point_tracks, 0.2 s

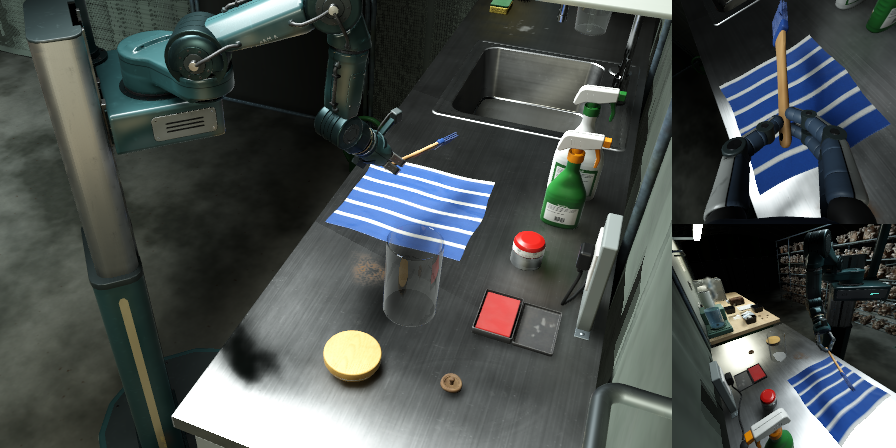R 118 -129 1391, 50 20 84, 63 59 -51, 1, tips 0 -7 122, 10 8 123, -10 9 123. Camera 918, 0 -78 -62
0: (365.3, 143.0, 1.290)
1: (388.6, 157.6, 1.396)
2: (395.6, 163.2, 1.386)
3: (0.000, -0.007, 0.122)
4: (0.010, 0.008, 0.123)
5: (-0.010, 0.009, 0.123)

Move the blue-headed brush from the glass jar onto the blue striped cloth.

0: (364.6, 158.5, 1.305)
1: (386.7, 166.8, 1.414)
2: (392.9, 173.0, 1.405)
3: (0.000, 0.007, 0.114)
4: (0.010, -0.002, 0.118)
5: (-0.010, -0.004, 0.117)
